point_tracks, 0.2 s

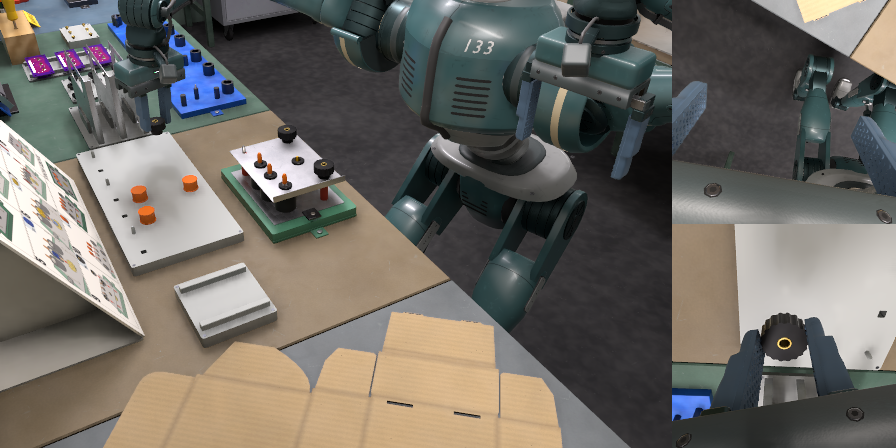R -325 -188 1184, -8 75 65, -68 44 -59, 32. L 267 -88 747, 0 80 60, -70 -43 57, 110. Base. Camera 657, 0 -80 -60
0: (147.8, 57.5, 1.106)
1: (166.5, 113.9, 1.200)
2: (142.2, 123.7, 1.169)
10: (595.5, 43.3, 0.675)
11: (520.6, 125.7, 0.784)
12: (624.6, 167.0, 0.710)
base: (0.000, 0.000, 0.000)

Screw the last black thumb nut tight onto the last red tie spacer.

0: (168.1, 58.1, 1.094)
1: (177.2, 118.0, 1.178)
2: (169.2, 122.4, 1.165)
10: (595.4, 43.4, 0.675)
11: (520.5, 125.9, 0.784)
12: (624.5, 167.1, 0.710)
